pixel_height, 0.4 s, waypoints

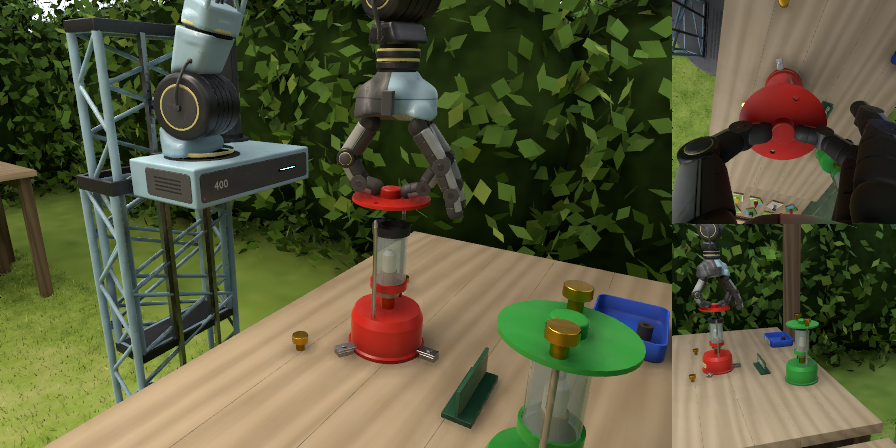R 84 173 681, 0 100 0, 95 0 -31, 24, tips 0 -26 157, 30 95 176, 0 21 160, -30 94 177. Camera 426, 0 31 95, 100 0 0

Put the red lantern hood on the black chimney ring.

R391198246500500500485t500517491i500500500m500472483r500500500
